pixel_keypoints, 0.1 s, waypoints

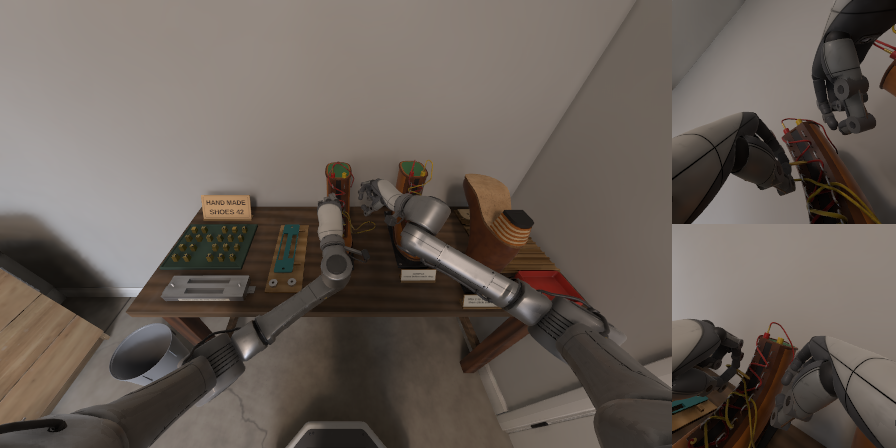R 81 -67 713, -50 28 82, -22 -96 19, 6, tips 17 35 122, 19 66 124, 7 47 80, -11 44 72. L -15 -59 712, -10 -35 93, 10 93 36, 0, tips 19 -45 123, 19 -57 125, 7 -47 71, -11 -46 63. Base. Head 0 42. Camera 617, 0 -74 -67

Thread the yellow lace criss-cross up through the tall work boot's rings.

R551447519524476510522461513t500500500i500500500m500500500r500500499 L498487513496472511495463510t501493497i502508496m500500501r500500500 B500500500 E496499
